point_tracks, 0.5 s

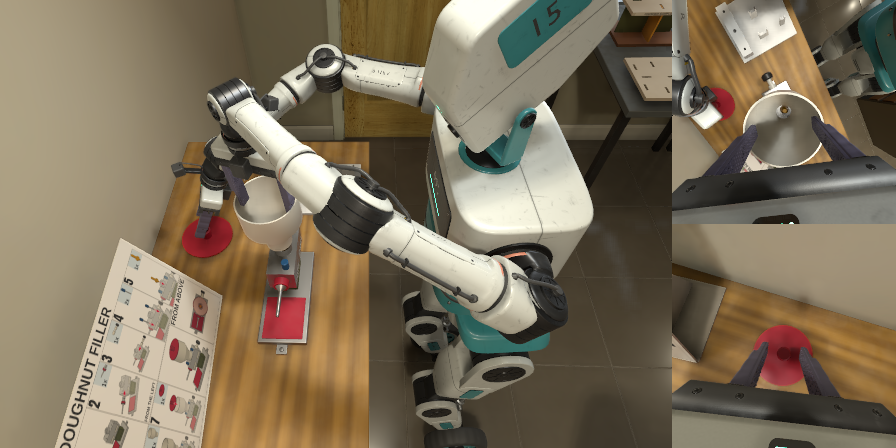R -349 -3 1234, -38 59 71, -11 -79 60, 58. L -140 -40 970, 11 60 79, 92 24 -31, 101. Base. Camera 1864, -4 -60 -80
0: (208.9, 192.3, 1.148)
1: (199.3, 234.1, 1.210)
2: (201.0, 210.3, 1.257)
10: (251.6, 161.6, 0.876)
11: (292.5, 210.1, 0.952)
12: (240.6, 196.6, 0.989)
base: (0.000, 0.000, 0.000)

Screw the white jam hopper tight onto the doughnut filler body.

0: (209.0, 192.2, 1.148)
1: (199.4, 234.0, 1.210)
2: (201.1, 210.2, 1.257)
10: (252.7, 167.7, 0.887)
11: (296.3, 210.4, 0.969)
12: (239.1, 206.1, 0.995)
